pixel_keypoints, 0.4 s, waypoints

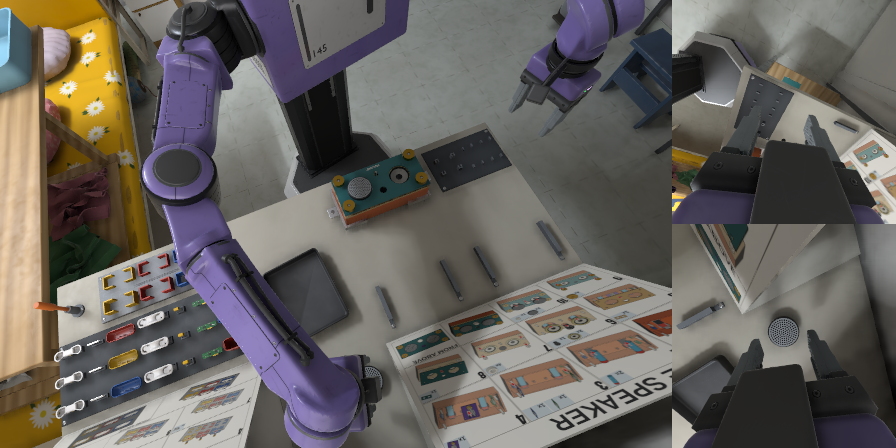R 48 277 569, 31 33 89, 10 92 -37, 64. L 371 -205 622, 11 36 93, 58 74 -35, 63. Base. Camera 685, -11 -36 -93

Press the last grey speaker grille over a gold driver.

R512746562527697549534773552 L728262500 B500500500
